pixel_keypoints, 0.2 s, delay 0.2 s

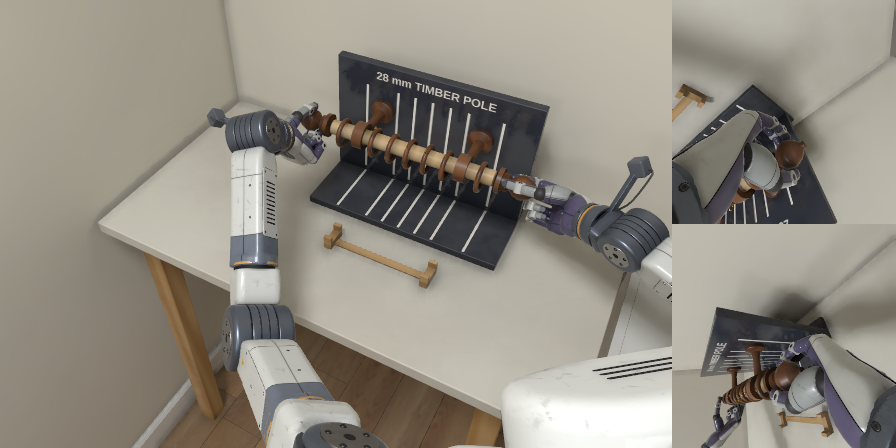R 300 -67 1023, -87 -34 36, 41 -10 91, 32, tips 15 23 125, 24 70 125, 6 70 125, -10 41 62, -22 39 55. L -44 -197 1165, 50 -62 60, -2 -70 -71, 44, tips 15 -17 125, 24 -76 126, 6 -76 125, -10 -41 61, -22 -40 54. Base. Camera 866, -2 -70 -71

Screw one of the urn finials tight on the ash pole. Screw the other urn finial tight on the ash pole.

R747475499671451507680430492t500500500i500500500m500500500r500500503l501500503 L443349468479321511472366488t500499500i500501500r500500503l501501505 B500500500
